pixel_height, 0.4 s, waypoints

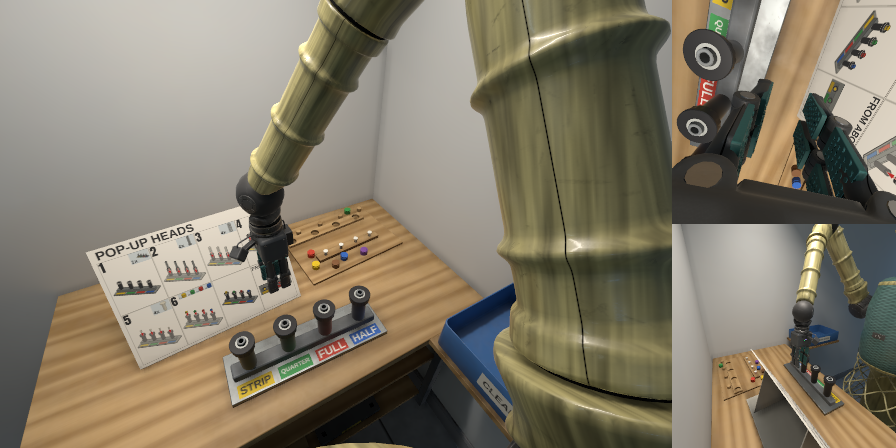R -141 527 458, -1 100 -1, -51 0 86, 34. Base. Camera 712, 0 63 78, 100 0 0

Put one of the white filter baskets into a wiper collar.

R302245173501429500500 B500500500
